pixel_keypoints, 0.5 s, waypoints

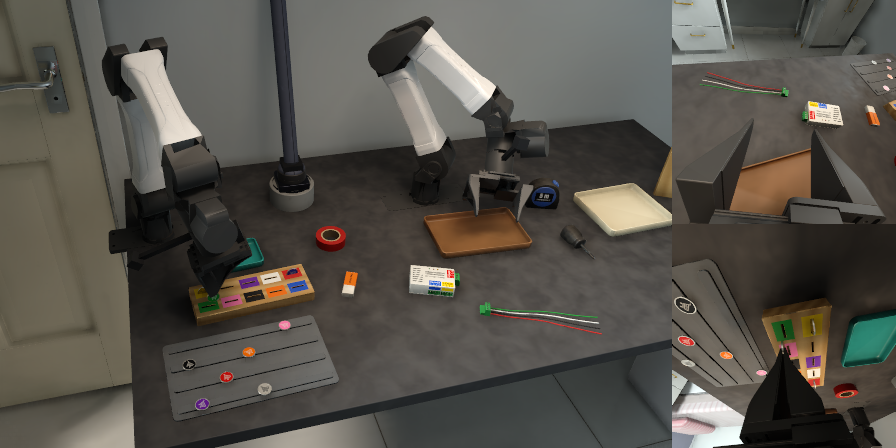R -221 119 1141, 25 72 64, -34 -56 76, 1. L 313 -20 1254, -17 93 -31, -98 -14 10, 75. Camera 853, 3 -79 -61

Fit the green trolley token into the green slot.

R344532502372607504370599500 L665400500
